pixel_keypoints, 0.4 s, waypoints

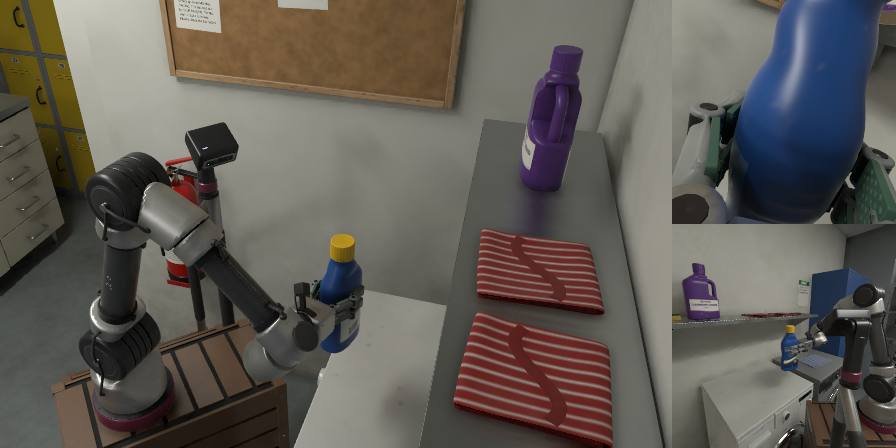R 13 143 1240, 53 -38 76, 85 31 -43, 65. Camera 1121, 1 -83 -56

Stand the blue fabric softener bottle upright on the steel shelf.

R476528480504488474531509469
